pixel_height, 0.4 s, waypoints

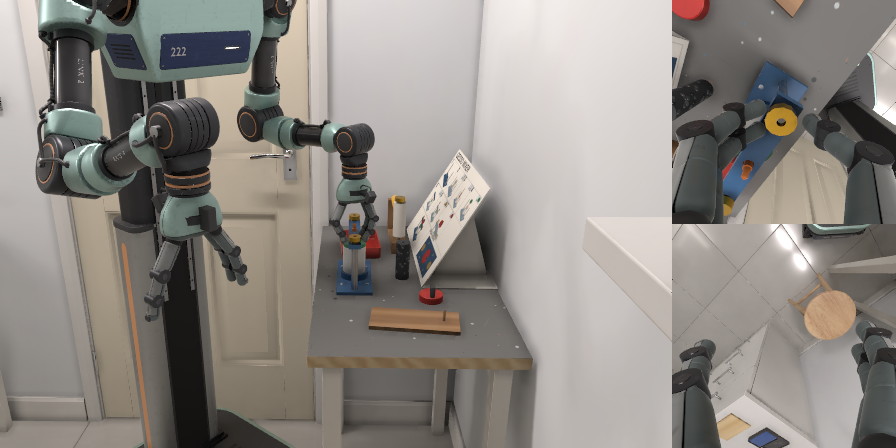R -197 379 772, 0 100 0, 64 0 77, 126, tips 0 -75 146, 12 74 147, -12 74 147. L 42 520 1359, 0 100 0, -89 0 -46, 34, tips 0 26 145, 12 -25 147, -12 -25 146. Base. Camera 672, 0 34 94, 100 0 0

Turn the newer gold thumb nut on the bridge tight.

R197290293 L353234152500396500501t500500500i500501500m500501500 B500500500
